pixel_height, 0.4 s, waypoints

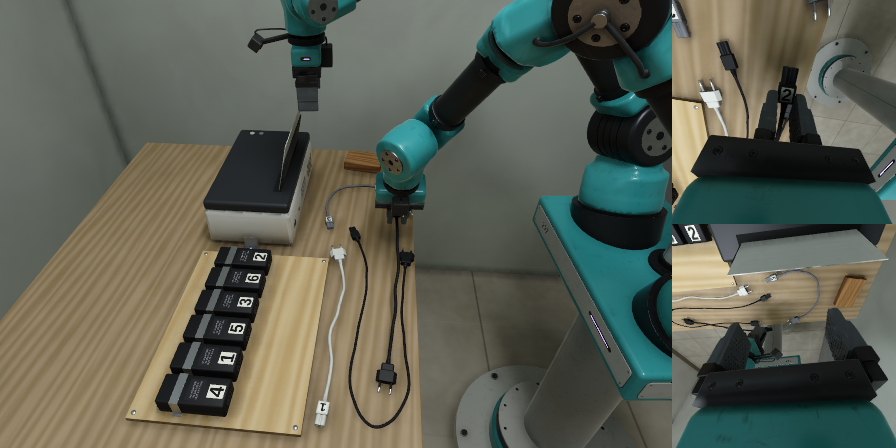R -59 386 858, 0 100 0, 1 0 100, 94. L 119 600 733, 2 97 25, 100 0 -7, 18. Camera 695, -1 65 76, 100 2 0

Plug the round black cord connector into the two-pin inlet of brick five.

R309092308 L395178228500499500482
